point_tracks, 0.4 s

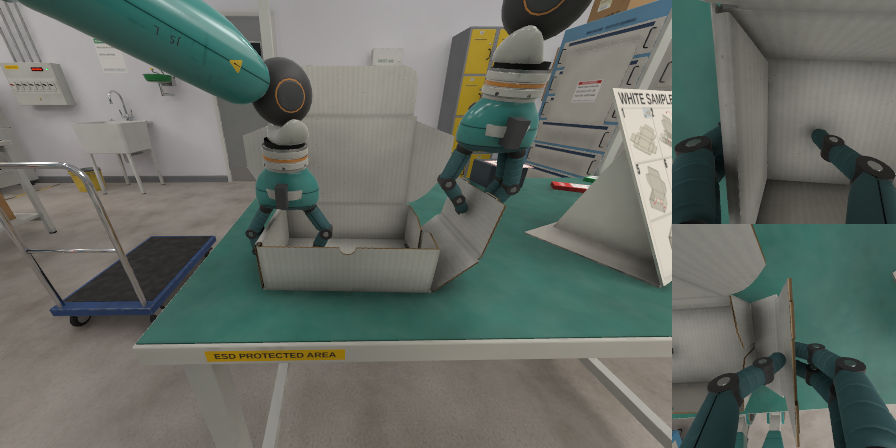R 198 -28 372, -2 81 59, 100 3 -2, 3, tips 0 -7 143, 12 14 145, -12 13 147. L -74 46 411, -4 86 52, 100 6 -1, 60, tips 0 39 146, 12 -38 147, -12 -38 147. Base. Head 0 26. Camera 241, 0 -90 -43
0: (497.8, 121.0, 0.302)
1: (458.2, 204.2, 0.372)
2: (473.5, 204.7, 0.372)
3: (0.000, -0.007, 0.143)
4: (0.012, 0.014, 0.145)
5: (-0.012, 0.013, 0.147)
10: (286.4, 183.4, 0.349)
11: (314.5, 252.2, 0.411)
12: (266.7, 249.3, 0.412)
13: (0.000, 0.039, 0.146)
14: (0.012, -0.038, 0.147)
15: (-0.012, -0.038, 0.147)
base: (0.000, 0.000, 0.000)
head: (-0.001, 0.450)

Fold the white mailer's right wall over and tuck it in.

0: (534.7, 124.9, 0.304)
1: (454.0, 196.4, 0.368)
2: (491.7, 208.8, 0.379)
3: (0.000, -0.031, 0.146)
4: (0.012, 0.032, 0.147)
5: (-0.012, 0.031, 0.147)
10: (287.7, 195.3, 0.356)
11: (311.6, 262.3, 0.417)
12: (264.2, 257.4, 0.416)
13: (0.000, 0.040, 0.147)
15: (-0.012, -0.038, 0.146)
